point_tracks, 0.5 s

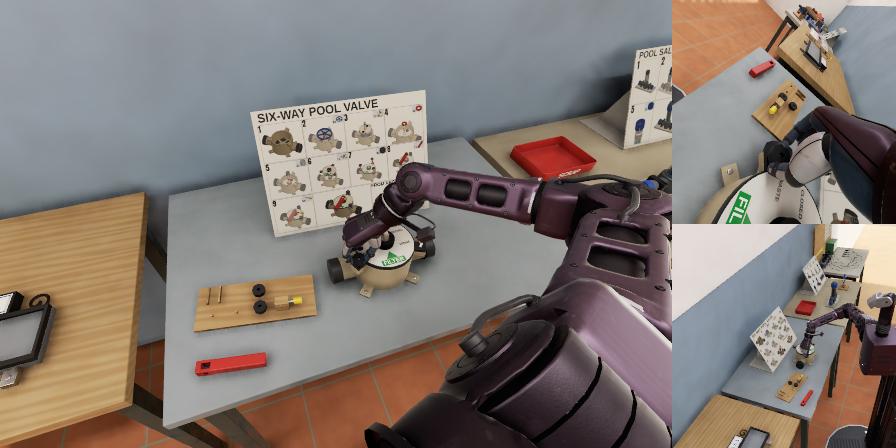R 47 70 660, 0 67 75, -98 14 -12, 9, tips 12 25 104, 13 55 105, 5 37 55, -8 33 50, -17 33 45. Base. Camera 1462, 0 -67 -75
0: (361.9, 217.3, 0.570)
1: (365.4, 256.5, 0.662)
2: (351.4, 258.8, 0.658)
3: (0.012, 0.025, 0.104)
4: (0.013, 0.055, 0.105)
5: (0.005, 0.037, 0.055)
6: (-0.008, 0.033, 0.050)
7: (-0.017, 0.033, 0.045)
base: (0.000, 0.000, 0.000)

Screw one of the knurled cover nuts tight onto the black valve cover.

0: (362.1, 217.1, 0.570)
1: (363.4, 259.3, 0.657)
2: (354.2, 256.0, 0.662)
3: (0.018, 0.058, 0.087)
4: (0.019, 0.024, 0.088)
5: (0.005, 0.038, 0.052)
6: (-0.009, 0.034, 0.048)
7: (-0.018, 0.034, 0.043)
